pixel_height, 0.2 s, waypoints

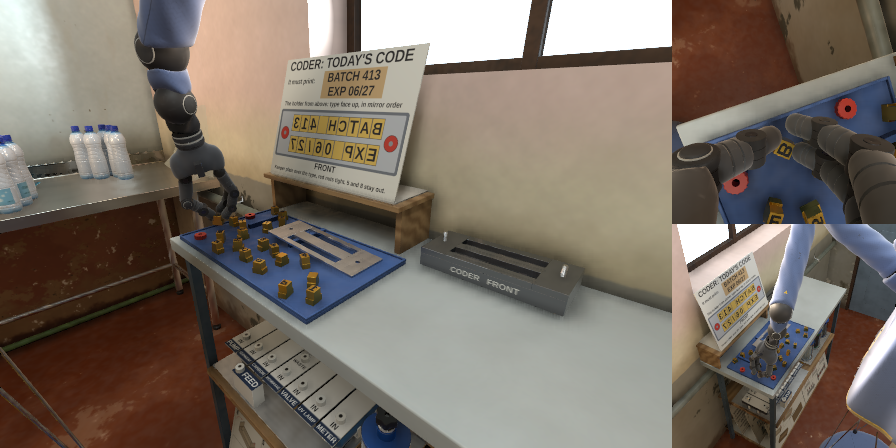R -299 265 779, 5 95 31, 91 -18 38, 6, tips 0 -14 175, 15 11 176, -15 19 178. Base. Camera 320, -1 36 93, 100 2 0

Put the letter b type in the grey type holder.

R216198086499517499494t500505498i500500500m500492497 B500500500
